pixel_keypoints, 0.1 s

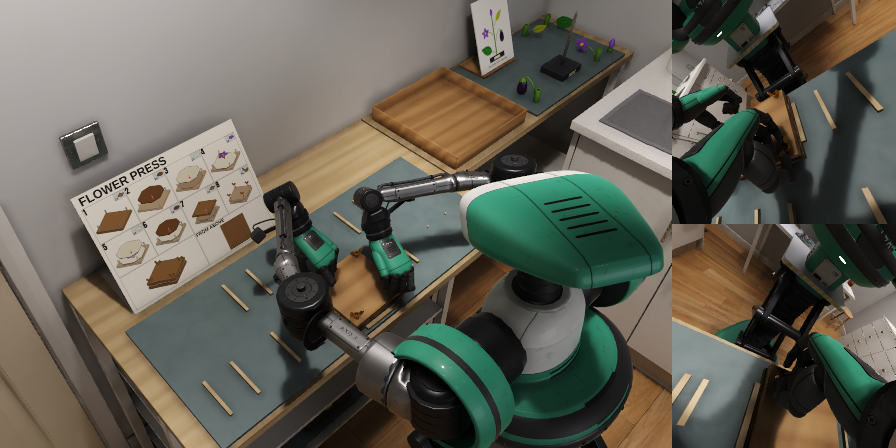R 138 140 1433, 0 71 71, 55 59 -59, 6, tips 17 31 106, 18 62 107, 7 43 74, -10 40 66, -22 39 59. L -45 134 1442, 0 71 70, -79 -43 43, 11, tips 17 -28 107, 17 -65 108, 6 -43 74, -10 -40 66, -22 -39 59. Base. Camera 1173, 0 -70 -71

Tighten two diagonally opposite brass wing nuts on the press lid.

R562537501558585500559594501t500500500i500500500m500500500r500500500l500500500 L479528496471580493488582499t500501500i500499499m500500500r500500500l501499499 B500500500
